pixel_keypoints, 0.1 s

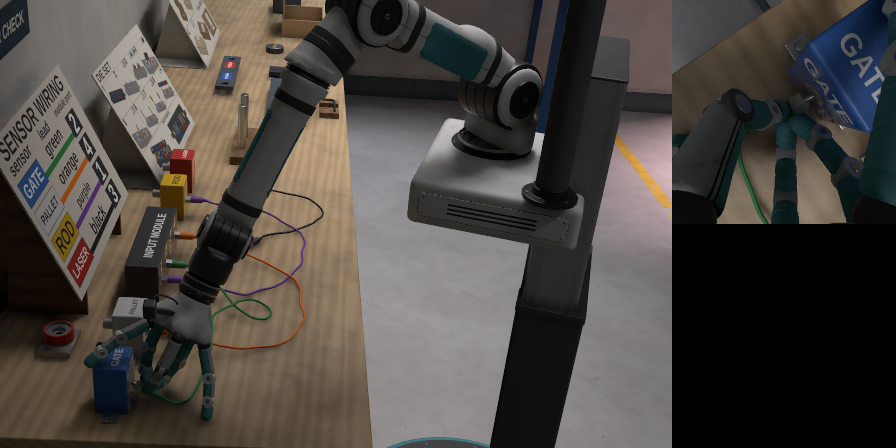R -282 244 1375, -45 89 1, -17 -10 98, 6, tips 0 -7 143, 97 -35 140, 6 12 146, -6 12 146, -91 -32 143. Base. Camera 902, 7 -89 -46

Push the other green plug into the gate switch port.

R349629496314738498314728501t500521484i495505504m488479483r512479483l502503501 B500500500
